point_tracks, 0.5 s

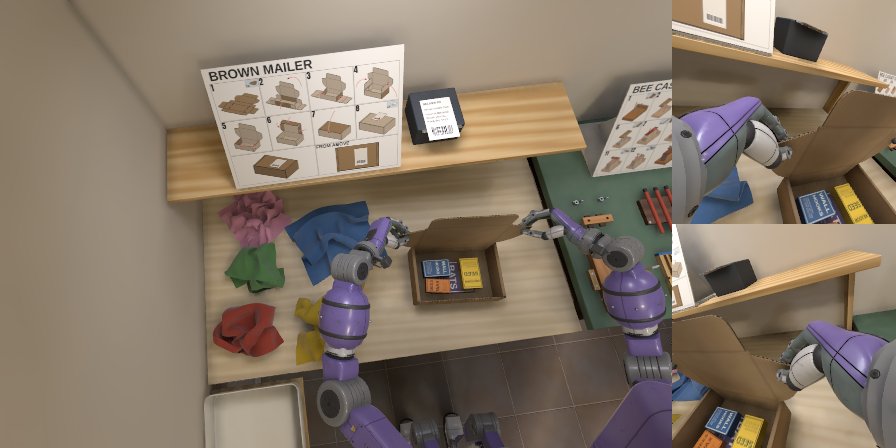R 503 14 1074, -76 24 60, -5 -95 32, 0, tips 16 43 122, 20 56 124, 5 57 124, -12 57 122. L 185 32 1072, 77 16 62, 6 95 -32, 0, tips 16 -41 122, 20 -54 123, 4 -53 125, -13 -52 121. Base. Camera 1216, -1 -32 -95
0: (573.9, 217.0, 1.002)
1: (524.4, 232.0, 1.071)
2: (522.9, 224.8, 1.077)
3: (0.016, 0.043, 0.122)
4: (0.020, 0.056, 0.124)
5: (0.005, 0.057, 0.124)
6: (-0.012, 0.057, 0.122)
10: (372.6, 228.2, 0.998)
11: (405.0, 238.6, 1.069)
12: (404.1, 231.5, 1.075)
13: (0.016, -0.041, 0.122)
14: (0.020, -0.054, 0.123)
15: (0.004, -0.053, 0.125)
16: (-0.013, -0.052, 0.121)
base: (0.000, 0.000, 0.000)

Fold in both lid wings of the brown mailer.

0: (575.3, 234.5, 0.991)
1: (523.1, 236.6, 1.067)
2: (524.2, 229.8, 1.074)
3: (0.017, 0.056, 0.117)
4: (0.020, 0.047, 0.121)
5: (0.005, 0.053, 0.123)
6: (-0.012, 0.055, 0.121)
10: (375.5, 245.8, 0.988)
11: (407.2, 243.1, 1.065)
12: (403.8, 236.5, 1.072)
13: (0.017, -0.054, 0.117)
14: (0.020, -0.049, 0.121)
15: (0.005, -0.047, 0.122)
16: (-0.012, -0.049, 0.120)
